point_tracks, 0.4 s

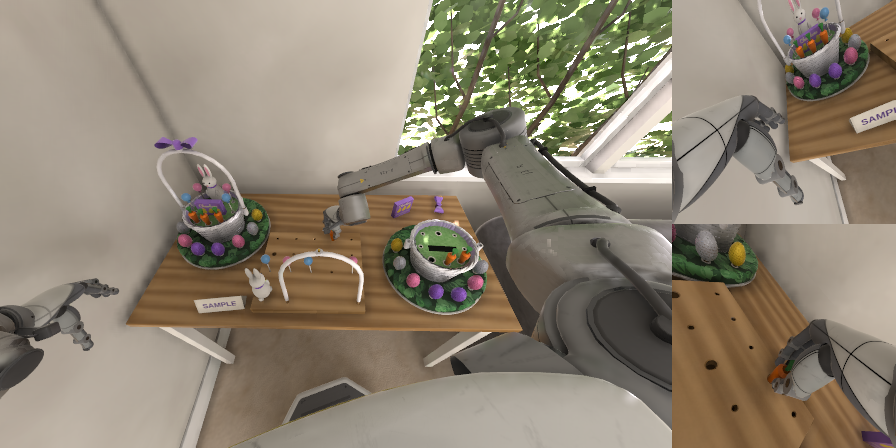R -12 32 837, 0 66 75, -45 -67 59, 19, tips 16 33 134, 26 68 136, 7 68 135, -11 43 71. L -543 212 523, 0 66 76, 30 72 -62, 104, tips 9 10 133, 25 -112 135, 6 -113 135, -11 -113 131. Base. Head -17 49. Camera 719, 0 -66 -75
0: (331.3, 208.5, 0.747)
1: (334.1, 235.3, 0.825)
2: (329.5, 228.1, 0.848)
3: (0.016, 0.033, 0.134)
4: (0.026, 0.068, 0.136)
5: (0.007, 0.068, 0.135)
6: (-0.011, 0.043, 0.071)
10: (50.2, 292.9, 0.433)
11: (89.1, 343.2, 0.485)
12: (108.2, 290.5, 0.562)
13: (0.009, 0.010, 0.133)
14: (0.025, -0.112, 0.135)
15: (0.006, -0.113, 0.135)
16: (-0.011, -0.113, 0.131)
base: (0.000, 0.000, 0.000)
head: (-0.298, 0.851)

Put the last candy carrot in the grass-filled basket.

0: (331.4, 209.0, 0.747)
1: (333.1, 234.1, 0.831)
2: (330.5, 230.1, 0.844)
3: (0.017, 0.041, 0.132)
4: (0.025, 0.062, 0.134)
5: (0.006, 0.064, 0.134)
6: (-0.011, 0.043, 0.068)
10: (49.9, 293.2, 0.432)
11: (88.9, 343.5, 0.484)
12: (108.0, 290.7, 0.562)
head: (-0.296, 0.851)
